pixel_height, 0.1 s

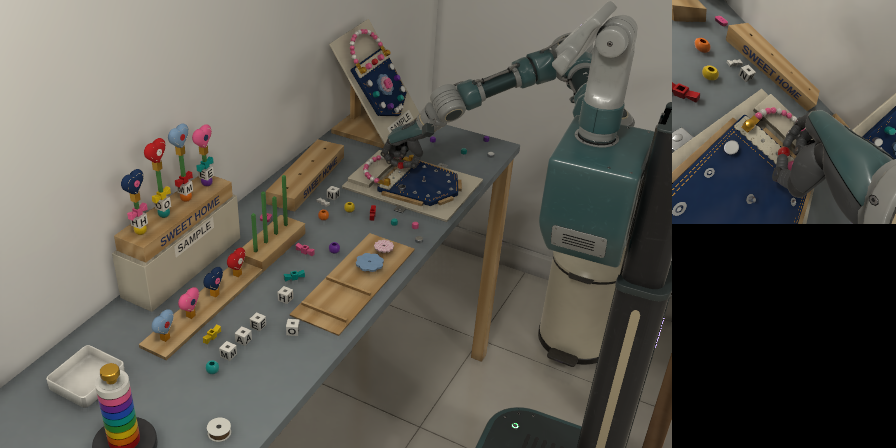R 166 1116 1856, -1 100 0, -93 -1 36, 4, tips 18 33 106, 18 60 108, 7 43 67, -10 42 60, -21 40 53. Base. Camera 1155, 0 57 82, 100 0 0

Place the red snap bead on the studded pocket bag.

R399168035500500499497t500502499i500497499m500500500r500500500l500499500
